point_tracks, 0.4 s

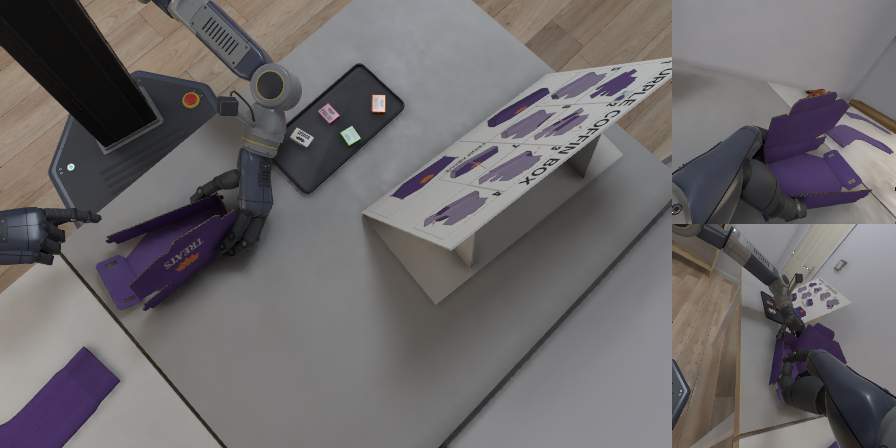R -420 20 860, 18 22 96, 96 -25 -12, 0, tips 33 78 95, 29 110 122, 5 40 64, -10 37 59, -22 38 54. L -201 -2 910, -76 53 38, -47 -85 23, 81, tips 16 -1 125, 21 -96 126, 4 -98 125, -12 -94 122, -28 -95 107. Base. Camera 916, 0 -26 -97
0: (-2.6, 218.4, 0.745)
1: (50.7, 238.1, 0.861)
2: (62.7, 234.8, 0.859)
3: (0.033, 0.078, 0.095)
4: (0.029, 0.110, 0.122)
5: (0.005, 0.040, 0.064)
6: (-0.010, 0.037, 0.059)
7: (-0.022, 0.038, 0.054)
10: (263.0, 179.9, 0.865)
11: (196.0, 195.0, 0.922)
12: (222.9, 248.8, 0.899)
13: (0.016, -0.001, 0.125)
14: (0.021, -0.096, 0.126)
15: (0.004, -0.098, 0.125)
16: (-0.012, -0.094, 0.122)
17: (-0.028, -0.095, 0.107)
base: (0.000, 0.000, 0.000)

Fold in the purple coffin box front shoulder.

0: (12.8, 225.3, 0.777)
1: (61.5, 243.3, 0.893)
2: (73.1, 240.2, 0.891)
3: (0.033, 0.078, 0.094)
7: (-0.022, 0.038, 0.055)
10: (263.0, 179.9, 0.865)
11: (198.2, 199.4, 0.920)
12: (220.5, 244.2, 0.901)
13: (0.015, -0.005, 0.125)
14: (0.021, -0.093, 0.126)
15: (0.004, -0.095, 0.125)
16: (-0.012, -0.092, 0.122)
17: (-0.028, -0.094, 0.108)
